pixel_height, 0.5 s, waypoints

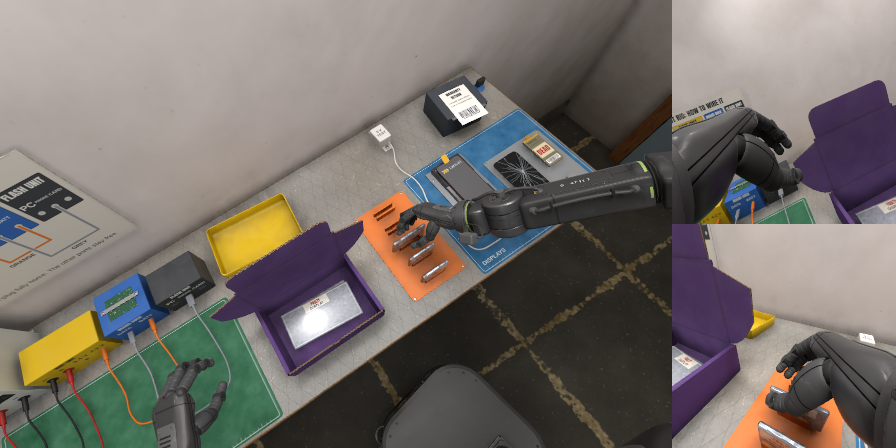R 76 703 274, -52 78 -34, -62 -7 78, 27, tips 12 19 104, 18 59 106, 4 59 105, -10 60 102, -23 62 92. L -244 537 0, 12 78 61, 46 50 -73, 27, tips 13 -20 105, 18 -59 106, 3 -59 105, -10 -60 102, -23 -62 92. Base. Camera 808, -10 91 40, 99 11 0

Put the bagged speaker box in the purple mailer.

R409235051502500500499i499500500m500499500l500500500 L212376271500500500501t500500500i500500500m500500501l500500500 B500500500
